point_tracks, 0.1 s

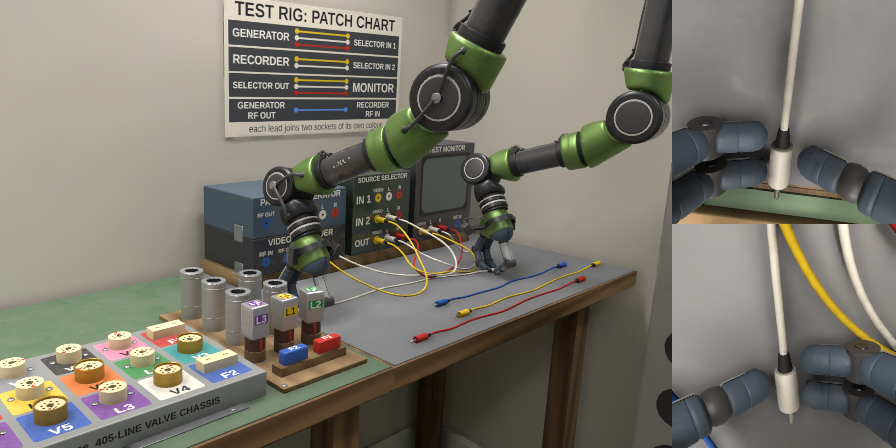R 358 114 1455, 1 96 28, -34 -26 90, 16, tips 0 -16 127, 12 17 130, -12 17 130. L -61 167 1167, -11 97 21, 68 23 -70, 16, tips 0 16 126, 12 -17 129, -12 -16 130. Base. Camera 413, 3 -98 -21
0: (495.5, 222.4, 1.421)
1: (496.9, 275.6, 1.439)
2: (488.0, 270.4, 1.471)
3: (0.000, -0.016, 0.127)
4: (0.012, 0.017, 0.130)
5: (-0.012, 0.017, 0.130)
10: (307.8, 251.2, 1.142)
11: (307.6, 317.6, 1.154)
12: (295.2, 311.3, 1.179)
13: (0.000, 0.016, 0.126)
14: (0.012, -0.017, 0.129)
15: (-0.012, -0.016, 0.130)
base: (0.000, 0.000, 0.000)

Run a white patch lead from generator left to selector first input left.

0: (495.3, 225.3, 1.423)
1: (496.2, 278.0, 1.443)
2: (488.6, 273.5, 1.471)
3: (0.000, -0.015, 0.130)
4: (0.012, 0.014, 0.131)
5: (-0.012, 0.013, 0.130)
10: (308.0, 254.7, 1.144)
11: (304.8, 319.6, 1.162)
12: (297.8, 315.9, 1.176)
13: (0.000, 0.006, 0.122)
14: (0.012, -0.008, 0.126)
15: (-0.012, -0.008, 0.126)
